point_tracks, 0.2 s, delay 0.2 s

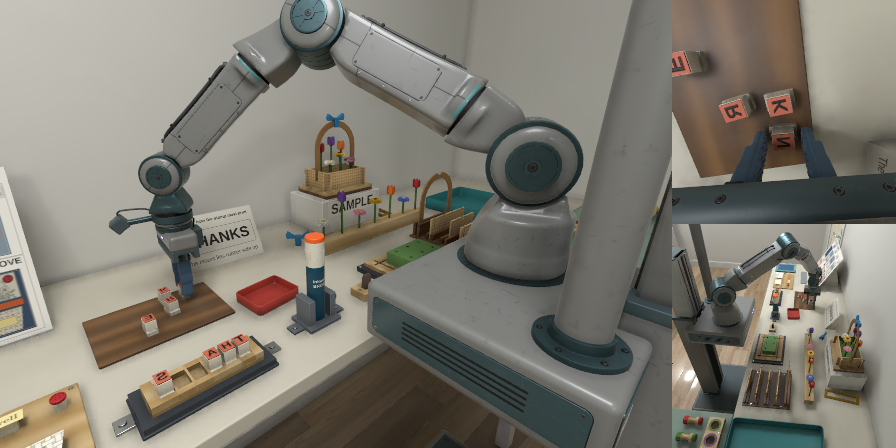R -301 119 707, 0 94 35, -61 -28 74, 35. Base. Camera 385, 0 -94 -34
0: (173.7, 226.4, 0.665)
1: (187.4, 288.7, 0.686)
2: (179.2, 277.5, 0.727)
base: (0.000, 0.000, 0.000)

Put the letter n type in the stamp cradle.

0: (173.6, 226.7, 0.665)
1: (185.9, 287.1, 0.693)
2: (180.4, 279.5, 0.721)
